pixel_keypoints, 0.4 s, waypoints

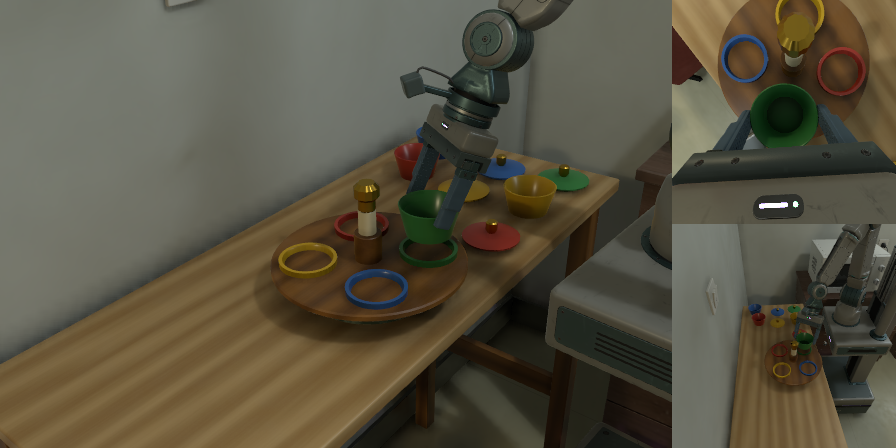R 124 -27 964, -33 88 35, -30 -45 84, 83. Camera 574, -5 -87 -48

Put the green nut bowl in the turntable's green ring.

R626359509606507512577460505
